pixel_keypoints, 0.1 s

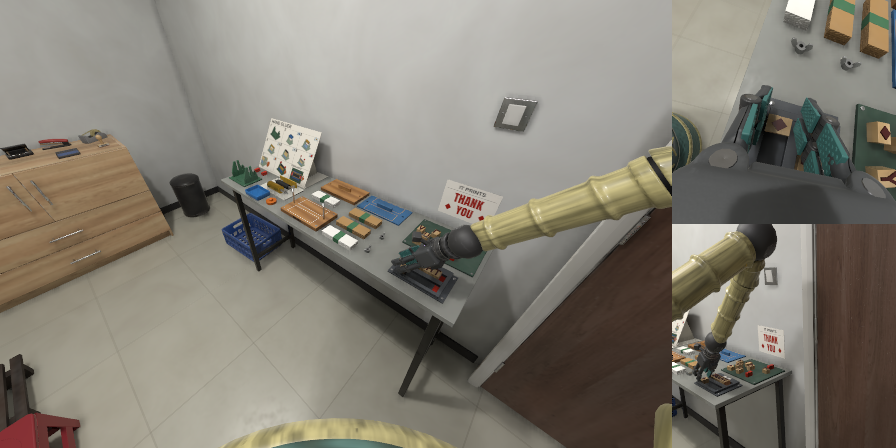R 227 125 810, -48 35 81, 66 -47 59, 41. Base. Camera 640, 0 -79 -61

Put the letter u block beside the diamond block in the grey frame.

R594539496561561497570546497 B500500500
